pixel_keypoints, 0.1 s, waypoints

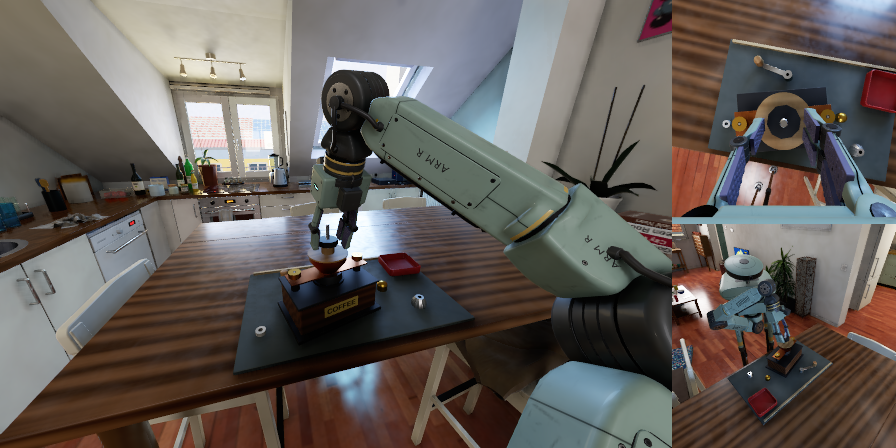R -12 28 446, -16 77 62, 90 -14 40, 49. Base. Head 13 19. Camera 352, 0 -95 -33

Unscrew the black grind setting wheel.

R489441487474519530508518468 B500500500 E498500
